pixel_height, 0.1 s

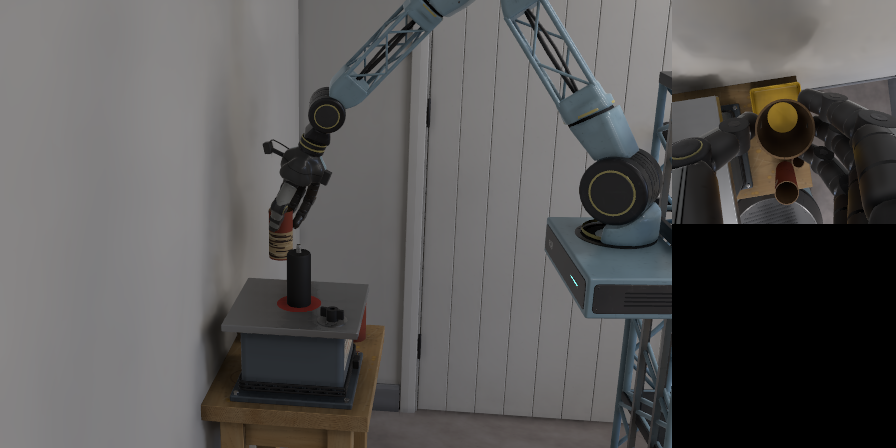R -117 668 2017, -37 92 14, 32 -1 95, 48, tips 0 -36 177, 30 22 178, 0 35 180, -30 22 177. Camera 952, 0 32 95, 100 -1 0

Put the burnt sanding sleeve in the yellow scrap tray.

R281238232500500500485t500511498i500497500m500493499r500496498
